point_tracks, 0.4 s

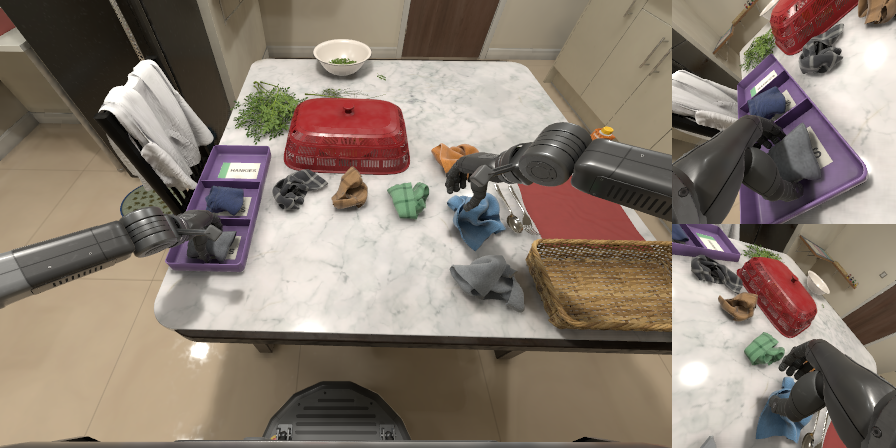R 272 -59 648, 0 60 80, -34 -75 56, 40, tips 15 20 124, 21 74 125, 4 74 125, -12 75 122, -28 77 109. L -307 48 734, 1 60 80, -3 80 -60, 70, tips 15 -4 125, 21 -89 126, 4 -90 126, -13 -90 122, -27 -91 108. Base. Head 0 52. Camera 644, 0 -60 -80
0: (480.7, 152.6, 0.552)
1: (467.4, 205.6, 0.631)
2: (451.7, 186.6, 0.664)
3: (0.015, 0.020, 0.124)
4: (0.021, 0.074, 0.125)
5: (0.004, 0.074, 0.125)
6: (-0.012, 0.075, 0.122)
7: (-0.028, 0.077, 0.109)
10: (192.3, 211.8, 0.638)
11: (205.9, 258.1, 0.706)
12: (216.3, 227.6, 0.761)
13: (0.015, -0.004, 0.125)
14: (0.021, -0.089, 0.126)
15: (0.004, -0.090, 0.126)
16: (-0.013, -0.090, 0.122)
17: (-0.027, -0.091, 0.108)
base: (0.000, 0.000, 0.000)
head: (0.001, 0.906)

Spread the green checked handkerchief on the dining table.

0: (480.8, 152.6, 0.551)
1: (467.5, 205.7, 0.631)
2: (451.7, 186.6, 0.664)
7: (-0.028, 0.076, 0.109)
10: (188.2, 205.3, 0.620)
11: (202.1, 254.8, 0.686)
12: (213.9, 221.5, 0.745)
13: (0.015, -0.001, 0.125)
14: (0.021, -0.093, 0.126)
15: (0.004, -0.093, 0.126)
16: (-0.013, -0.094, 0.122)
17: (-0.027, -0.094, 0.107)
head: (-0.001, 0.904)
